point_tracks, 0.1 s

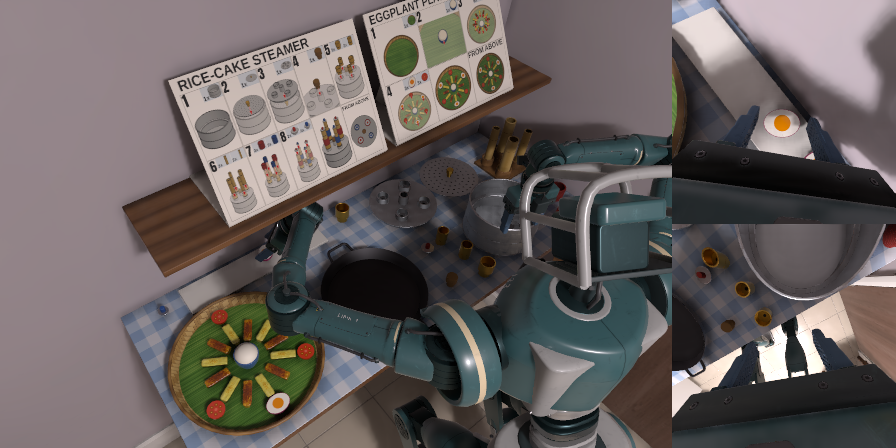R 451 -1 1227, 0 68 74, 95 -24 22, 76. L -191 61 1351, -59 44 68, 23 -72 66, 67. Base. Camera 1090, 0 -67 -74
0: (533.0, 186.9, 1.138)
1: (501.7, 227.2, 1.216)
2: (535.7, 218.0, 1.237)
10: (287.5, 226.4, 1.270)
11: (269.3, 233.9, 1.380)
12: (258.9, 257.8, 1.323)
base: (0.000, 0.000, 0.000)

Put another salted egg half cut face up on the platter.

0: (533.1, 186.8, 1.138)
1: (501.7, 227.2, 1.216)
2: (535.7, 218.0, 1.237)
10: (287.9, 228.7, 1.278)
11: (269.4, 235.9, 1.388)
12: (259.6, 260.0, 1.331)
